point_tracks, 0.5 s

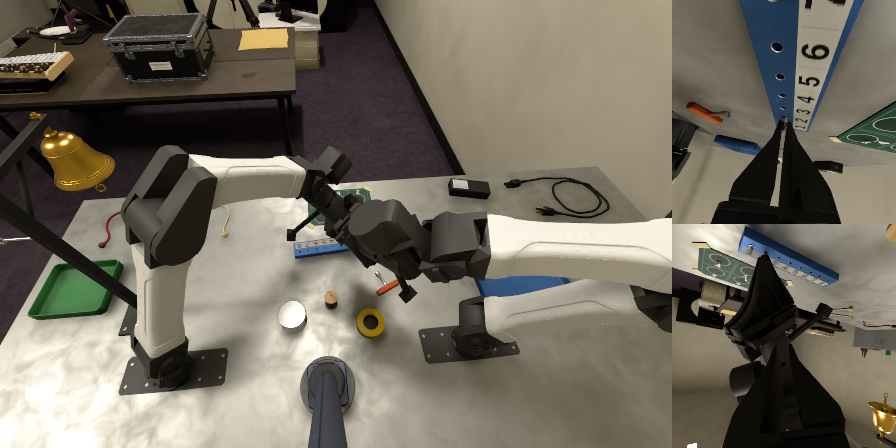R 40 31 582, -47 -25 85, -68 72 -17, 12. L 31 40 732, 63 53 56, 3 -74 67, 6. Camera 1437, 0 -60 -80
0: (393.5, 259.7, 0.480)
1: (360.2, 232.7, 0.584)
2: (349.7, 244.2, 0.579)
10: (315.4, 212.6, 0.664)
11: (347.2, 235.0, 0.741)
12: (347.2, 243.0, 0.723)

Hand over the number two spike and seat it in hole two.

0: (393.5, 259.7, 0.480)
1: (360.2, 232.8, 0.584)
2: (349.8, 244.2, 0.579)
10: (315.2, 211.6, 0.661)
11: (347.4, 234.0, 0.737)
12: (347.3, 241.7, 0.721)
